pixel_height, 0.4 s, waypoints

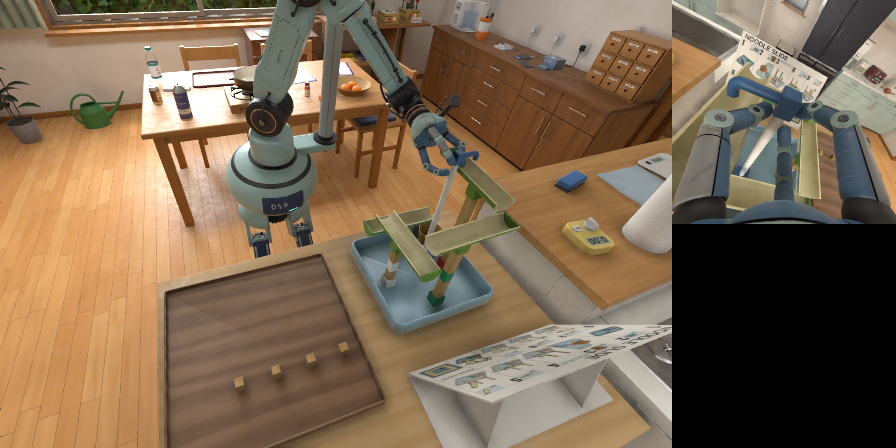R 289 420 644, 37 25 -89, -93 8 -36, 27, tips 0 -23 146, 18 11 145, -18 10 145. Base. Camera 773, 3 70 72, 100 -5 0

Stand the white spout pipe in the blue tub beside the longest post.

R440151366500487500505t500500500i502502502m498501502 B500500500
